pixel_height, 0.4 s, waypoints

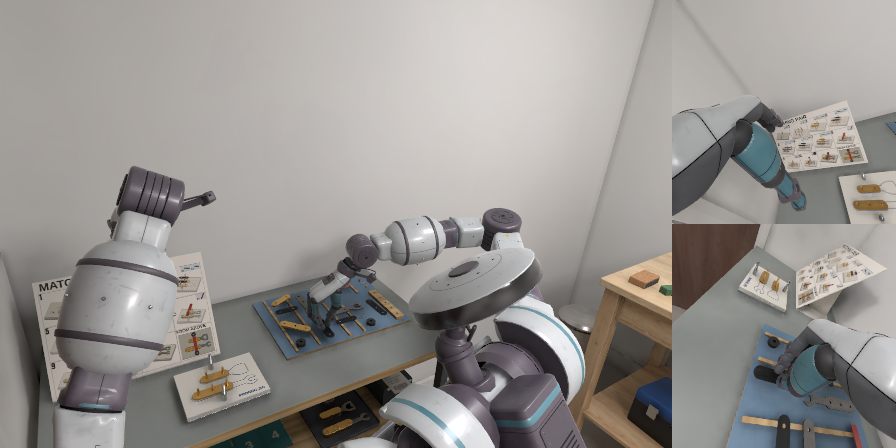R -7 831 1151, 1 100 1, -96 1 -26, 0, tips 21 50 153, 34 69 155, 9 65 153. L -366 434 792, -11 97 23, 71 24 -67, 119, tips 22 14 152, 30 -130 154, 6 -130 154. Base. Camera 884, 1 40 92, 100 -3 0

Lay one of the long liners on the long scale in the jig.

R322314082500504500500t501505499i499497499m500500500 L143258449 B500500500
